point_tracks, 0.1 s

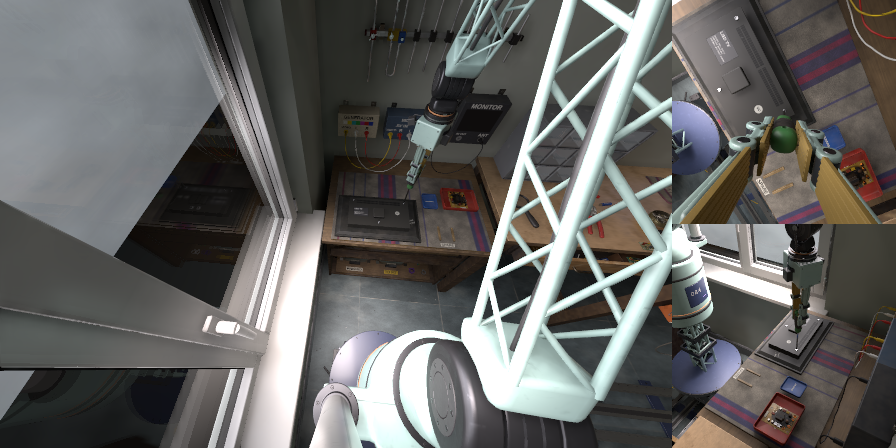R 309 -196 878, 0 54 84, 64 -64 42, 30. Camera 882, 0 -54 -84
0: (424.1, 147.8, 0.777)
1: (410.6, 176.7, 0.868)
2: (417.0, 169.6, 0.889)

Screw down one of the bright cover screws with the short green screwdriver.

0: (424.1, 148.0, 0.777)
1: (413.5, 175.0, 0.872)
2: (414.3, 171.6, 0.883)
